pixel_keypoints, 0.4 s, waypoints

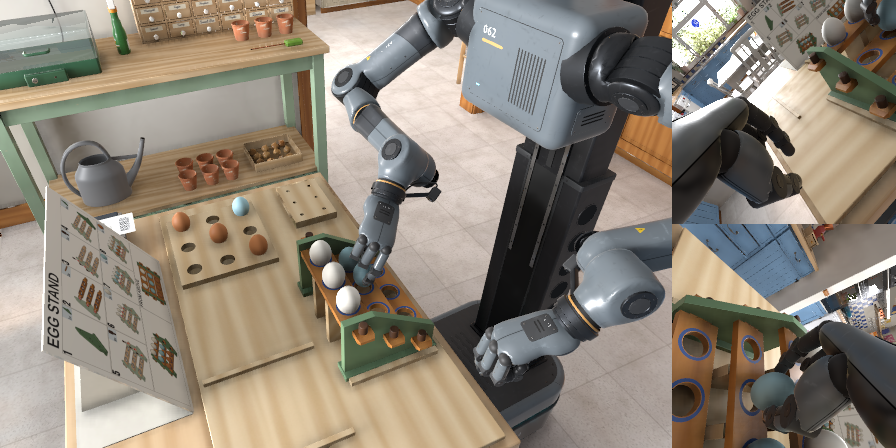R 54 85 951, -37 77 52, -12 51 -85, 23, tips 17 18 124, 26 71 125, 6 44 64, -13 42 57. L 245 222 759, -11 78 61, 98 0 18, 10, tips 17 -27 123, 25 -64 125, 6 -44 75, -13 -40 66. Base. Camera 812, -2 -77 -63

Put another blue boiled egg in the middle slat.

R553497505527563498526576511t502511499i499489497m500500500r500499500 L686638500668717500652719501t500500500i500499500m500500500r500500500
